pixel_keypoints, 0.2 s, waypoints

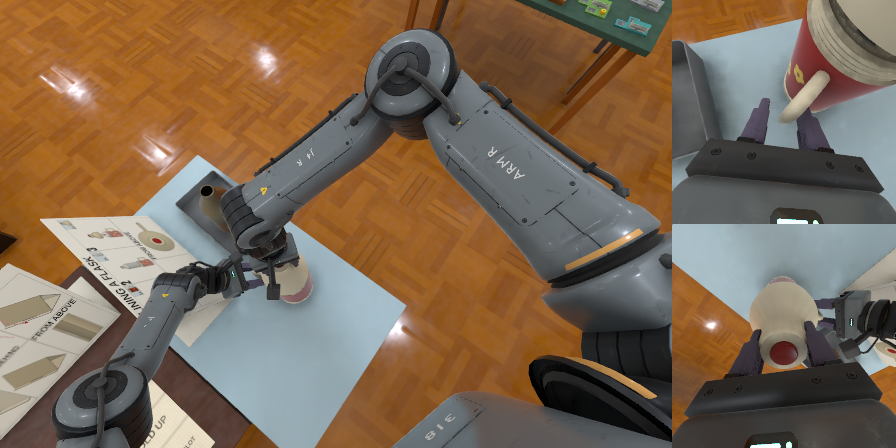R -129 95 742, -1 37 93, -95 30 -13, 56. L -222 146 919, 58 3 81, 41 85 -33, 40. Base. Camera 986, 0 -36 -93

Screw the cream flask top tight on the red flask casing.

R435536499458552498431565500 L388580500425579507422569493 B500500500
